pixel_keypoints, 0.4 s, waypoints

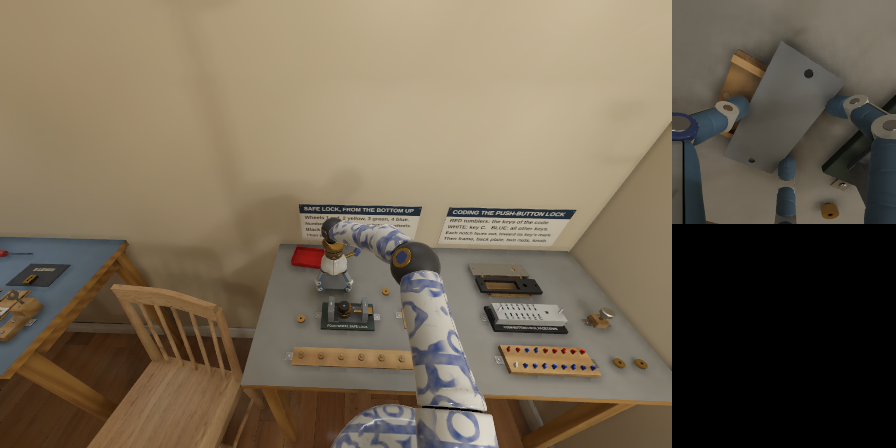R -6 212 972, 0 77 64, -3 64 -77, 76, tips 0 -43 147, 41 26 147, -39 26 147. Base. Camera 804, 0 -77 -64

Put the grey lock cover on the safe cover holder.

R497552499498569504497605495t500499500i502500500m498501500 B500500500
